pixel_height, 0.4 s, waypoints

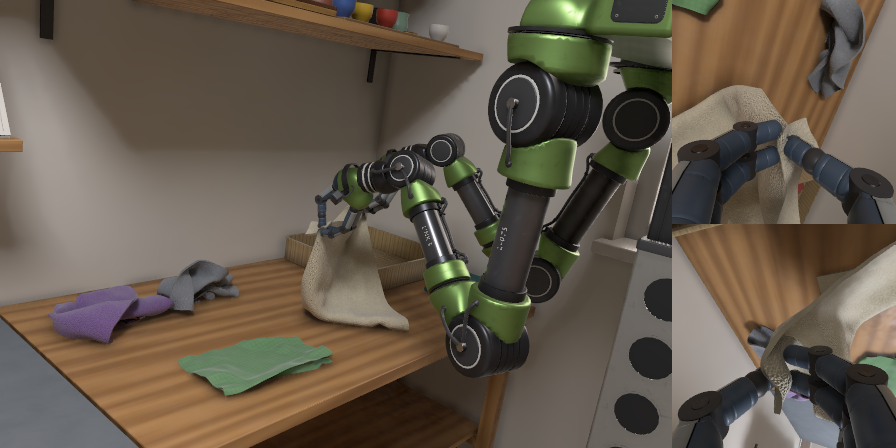R 99 283 1409, -57 82 -5, 58 36 -73, 0, tips 0 -6 143, 12 8 145, -12 8 145. L 18 303 1233, -41 84 36, -74 -54 40, 0, tips 0 7 142, 12 -10 145, -12 -10 145. Base. Camera 533, 3 23 97, 99 -13 0

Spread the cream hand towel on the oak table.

R360171322507510517500t500515492i500489495m500487494 L313187300508501510499t500486492i500513494m500512495 B500500500
